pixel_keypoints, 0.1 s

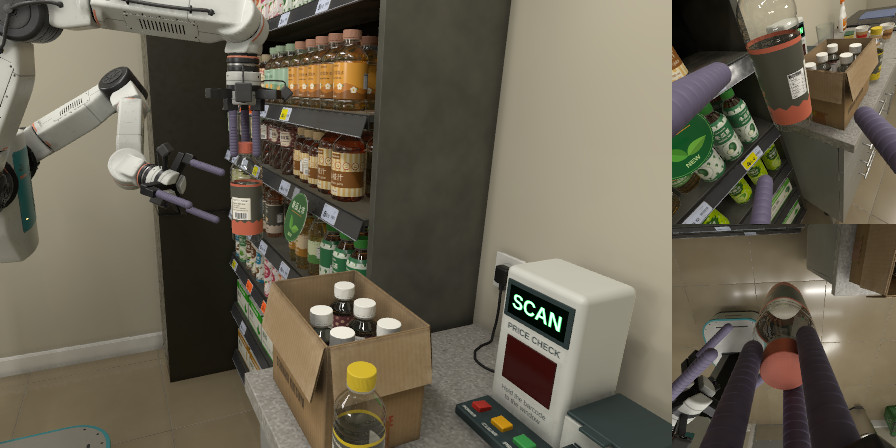R -188 -152 983, -2 96 27, 94 11 -33, 35. L -286 -56 1059, 88 31 -35, -43 23 -87, 116. Camera 523, 3 -96 -27

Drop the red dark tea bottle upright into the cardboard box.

R417301456414394450423395462 L328439503347470504387453504
